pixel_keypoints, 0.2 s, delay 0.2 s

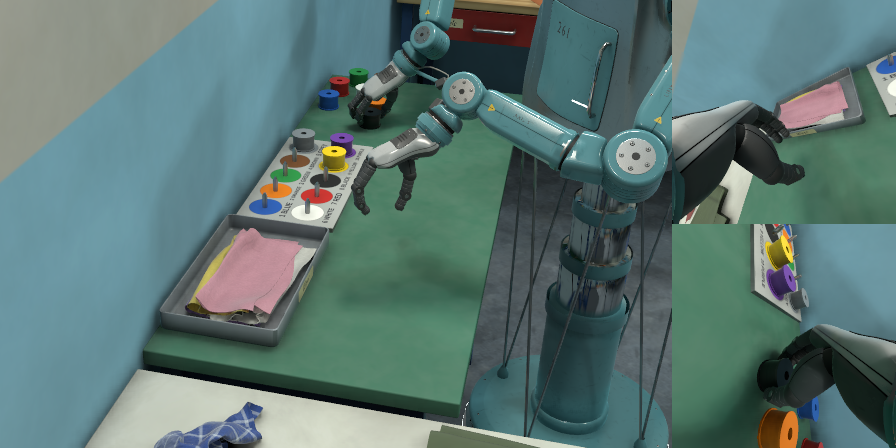R 78 -246 2239, -22 61 76, -87 23 -44, 42, tips 15 16 124, 21 74 125, 4 73 125. L 76 -34 1621, -14 88 44, 93 -3 37, 50, tips 15 -15 124, 21 -79 125, 4 -79 125. Base. Camera 917, 2 -87 -49

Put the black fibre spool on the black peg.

R548260492542315491524321493t501511498i500492499m500497499 L557368500564467500524468499t500500500m500500500 B500500500
